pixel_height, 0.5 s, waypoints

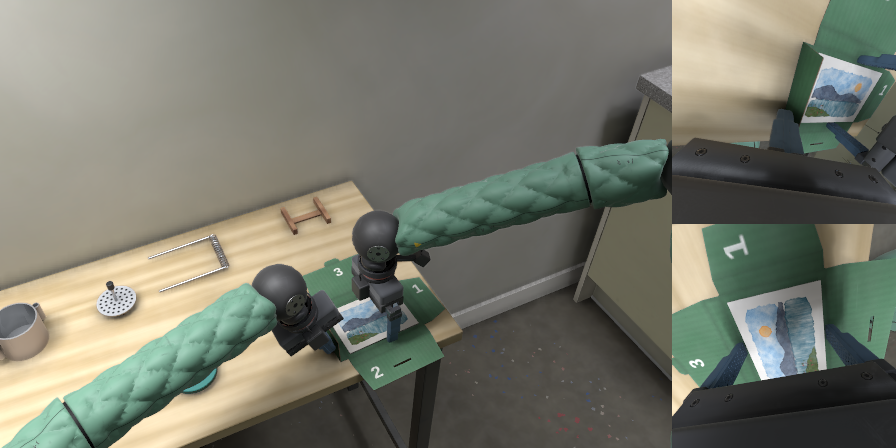R 50 992 784, 0 100 0, 46 0 -89, 110. L -43 977 700, 33 93 17, 82 -37 43, 0. Base. Camera 1005, -2 69 72, 100 3 0

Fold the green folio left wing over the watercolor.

R375315004500500501501 L325352008496500507501 B500500500
